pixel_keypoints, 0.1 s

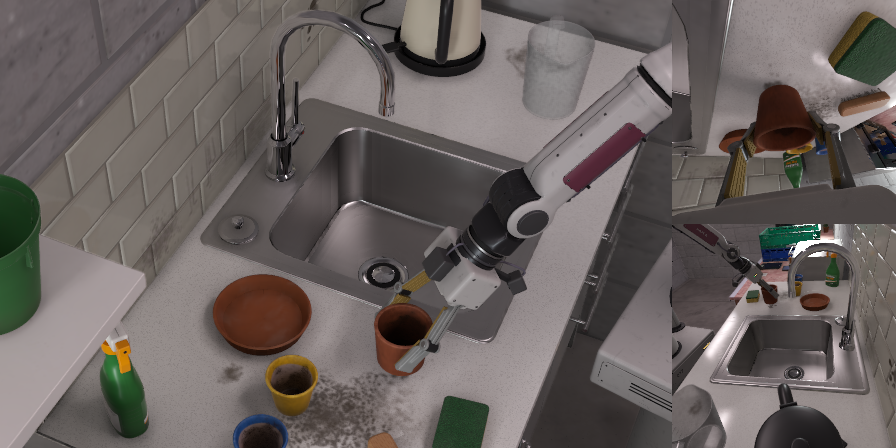R 89 162 1606, -57 69 46, 29 68 -67, 80. Camera 2241, 2 -70 -71

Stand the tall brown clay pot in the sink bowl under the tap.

R612575493551623492571695495
